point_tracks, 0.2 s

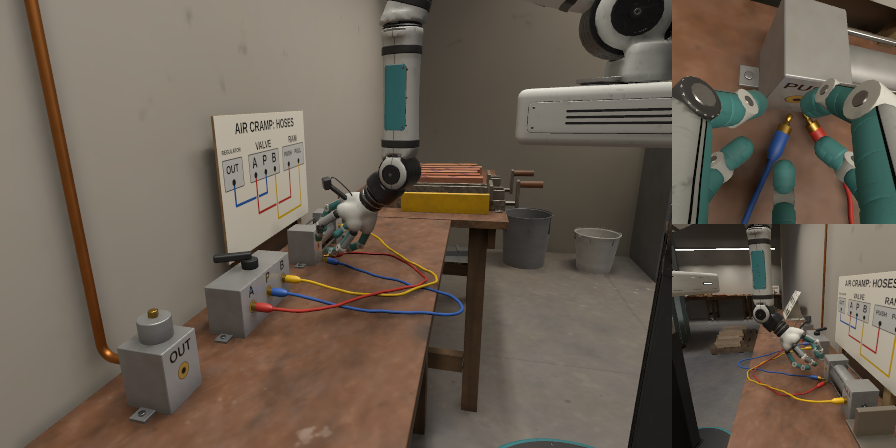R -12 35 1031, -57 56 60, 79 15 60, 49, tips 0 -33 146, 31 -10 146, 19 26 147, -19 26 147, -31 -10 147. Base. Camera 380, -4 -96 -27
0: (360.3, 208.3, 0.959)
1: (318.5, 235.5, 1.010)
2: (341.4, 239.3, 1.052)
3: (0.000, -0.033, 0.146)
4: (0.031, -0.010, 0.146)
5: (0.019, 0.026, 0.147)
6: (-0.019, 0.026, 0.147)
7: (-0.031, -0.010, 0.147)
base: (0.000, 0.000, 0.000)

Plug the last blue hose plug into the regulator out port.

0: (358.7, 213.1, 0.970)
1: (318.4, 240.3, 1.024)
2: (341.0, 242.3, 1.066)
4: (0.032, -0.011, 0.146)
5: (0.019, 0.027, 0.147)
6: (-0.019, 0.027, 0.147)
